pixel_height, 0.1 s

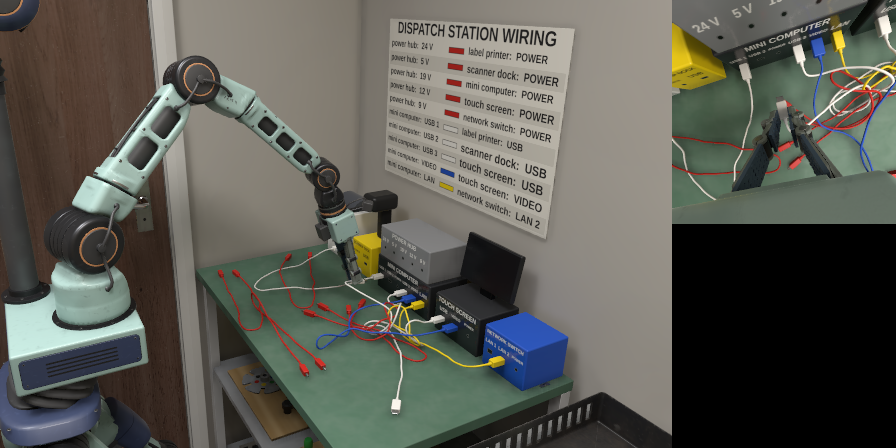R 47 638 1355, 27 95 14, 45 0 -89, 16. Base. Camera 730, 0 35 94, 100 -1 0

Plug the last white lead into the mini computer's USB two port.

R363274077506497488484 B500500500
